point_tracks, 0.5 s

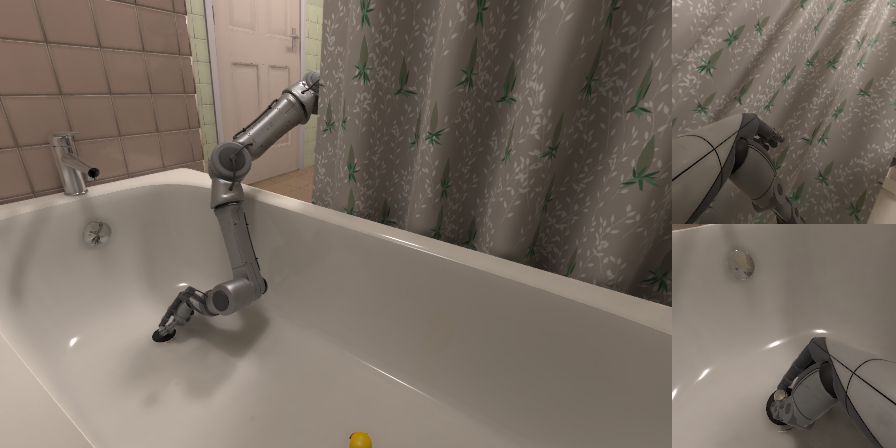R -449 267 844, -70 71 -4, -44 -39 81, 8, tips 15 31 134, 17 62 136, 7 49 68, -11 46 60. L 248 22 976, -99 15 -2, -2 0 100, 104, tips 9 10 133, 25 -112 135, 7 -113 135, -11 -113 131. Camera 766, 5 -91 -41
0: (195.9, 292.2, 0.848)
1: (163.1, 328.8, 0.832)
2: (163.0, 321.9, 0.855)
3: (0.015, 0.031, 0.134)
4: (0.017, 0.062, 0.136)
5: (0.007, 0.049, 0.068)
6: (-0.011, 0.046, 0.060)
10: (455.9, 224.1, 0.979)
11: (411.7, 229.6, 1.038)
12: (423.1, 230.7, 0.914)
13: (0.009, 0.010, 0.133)
14: (0.025, -0.112, 0.135)
15: (0.007, -0.113, 0.135)
16: (-0.011, -0.113, 0.131)

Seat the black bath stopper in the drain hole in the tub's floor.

0: (196.0, 293.3, 0.851)
1: (163.4, 329.1, 0.838)
2: (163.2, 324.1, 0.854)
3: (0.016, 0.041, 0.132)
4: (0.019, 0.052, 0.133)
5: (0.007, 0.048, 0.068)
10: (455.9, 224.2, 0.979)
11: (411.7, 229.7, 1.038)
12: (423.1, 230.8, 0.915)
